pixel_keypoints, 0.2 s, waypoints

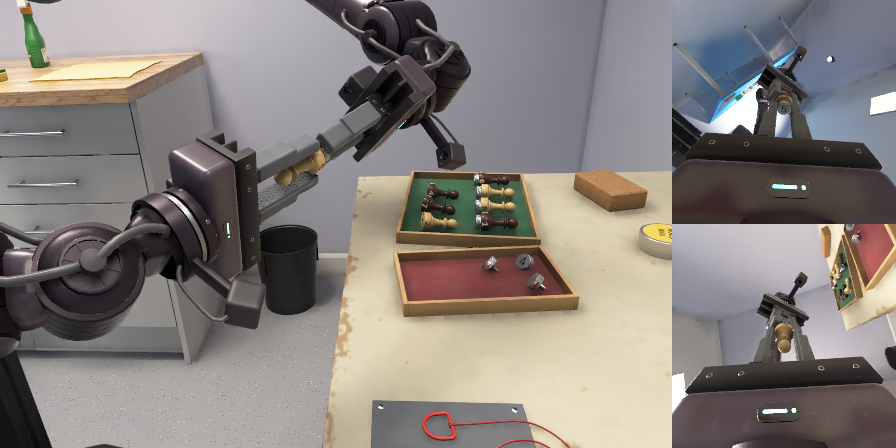R -30 -54 487, 66 -45 60, -5 77 64, 26. L -10 -72 508, -61 49 -62, 46 -42 -78, 19. Camera 350, -5 -90 -43

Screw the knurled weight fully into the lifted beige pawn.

R363491487473401517459409487 L557318500486361514494409483
